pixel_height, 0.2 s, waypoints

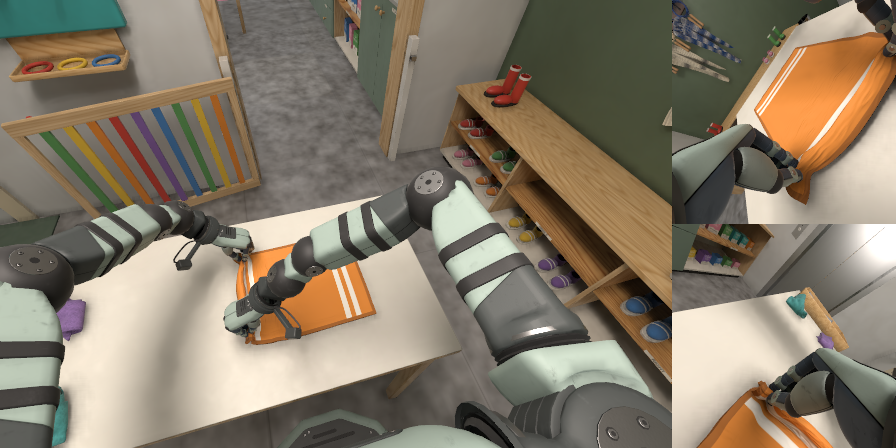R -193 657 215, -9 100 -3, -97 -9 -24, 0, tips 12 30 105, 18 40 105, 2 39 106, -10 38 103. L -234 657 402, -2 100 3, -97 -2 -23, 0, tips 13 -29 105, 17 -41 105, 2 -42 106, -10 -39 102. Base. Head -15 52. Camera 689, 0 79 61, 100 0 0

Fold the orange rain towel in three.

R254324060498500508500t505532484i498482491m503490494r500500500 L250249059502499514499t504467483i498518491m502511494r500500500 B500500500
